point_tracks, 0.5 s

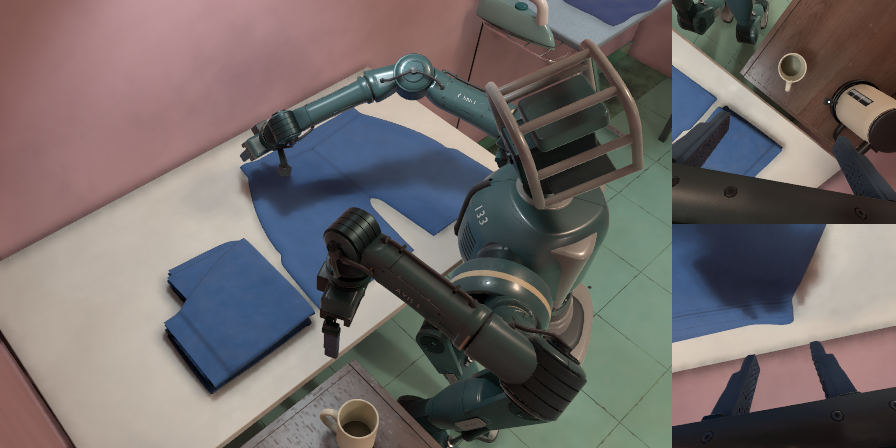R -200 -181 1672, -42 16 89, -75 49 -44, 55. L 15 150 1060, -3 64 77, -36 71 -61, 110. Base. Camera 2107, 3 -64 -77
0: (270.5, 136.8, 1.565)
1: (266.2, 143.3, 1.688)
2: (242.0, 156.6, 1.655)
10: (348.4, 273.8, 0.969)
11: (329.6, 352.3, 1.021)
12: (358.8, 286.7, 1.100)
base: (0.000, 0.000, 0.000)

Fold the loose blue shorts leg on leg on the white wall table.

0: (269.9, 137.6, 1.572)
1: (265.3, 143.4, 1.696)
2: (241.0, 156.4, 1.663)
10: (347.9, 274.9, 0.968)
11: (329.2, 353.3, 1.021)
12: (358.5, 287.4, 1.099)
